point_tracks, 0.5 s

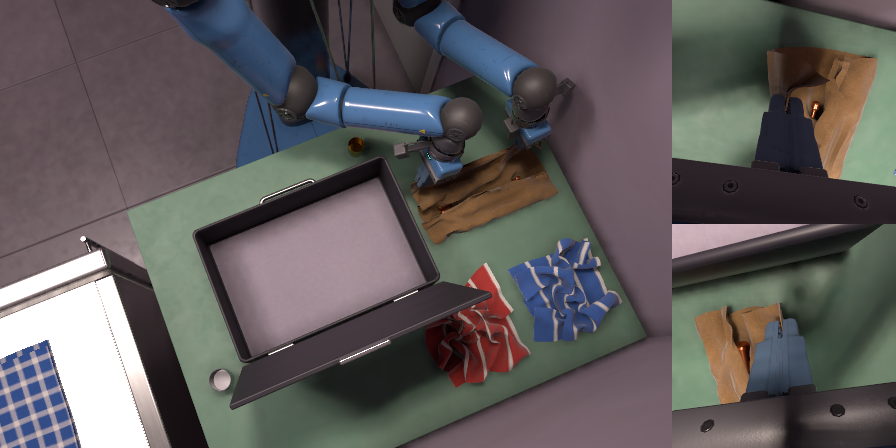R 183 -94 1307, -17 41 90, -38 -87 32, 2. L 395 -176 1326, 18 29 94, 38 86 -34, 2. Base. Camera 1339, 0 -22 -97
0: (441.3, 148.4, 1.200)
1: (425.1, 182.5, 1.304)
2: (420.7, 173.8, 1.311)
10: (527.8, 114.0, 1.213)
11: (524.4, 144.0, 1.322)
12: (519.2, 135.3, 1.329)
base: (0.000, 0.000, 0.000)

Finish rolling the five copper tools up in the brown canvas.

0: (432.6, 140.8, 1.232)
1: (414.9, 168.9, 1.342)
2: (411.0, 160.7, 1.346)
10: (516.2, 104.4, 1.247)
11: (511.6, 130.8, 1.359)
12: (507.4, 123.1, 1.365)
